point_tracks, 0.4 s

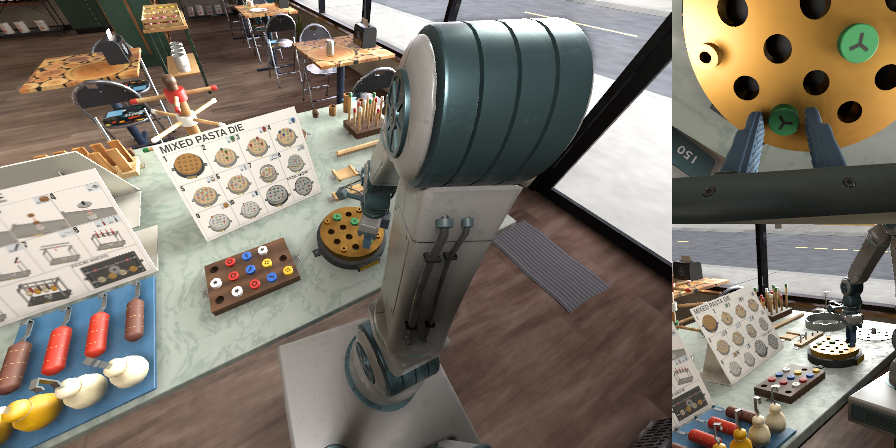R 93 42 689, -1 64 77, 32 -73 61, 34. Camera 627, 0 -63 -77
0: (372.8, 208.9, 0.597)
1: (365.2, 245.1, 0.673)
2: (369.8, 230.6, 0.706)

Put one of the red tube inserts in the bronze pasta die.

0: (360.7, 205.4, 0.568)
1: (354.2, 243.6, 0.644)
2: (359.5, 228.5, 0.677)
